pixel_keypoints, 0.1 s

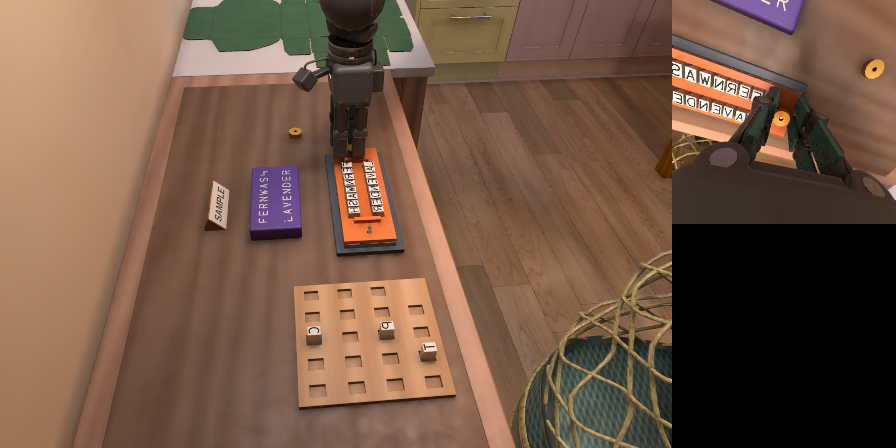R 19 -135 845, -1 72 70, -14 -69 71, 22. Camera 555, 1 -71 -70

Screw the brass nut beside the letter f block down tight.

R512272504508381508511365499
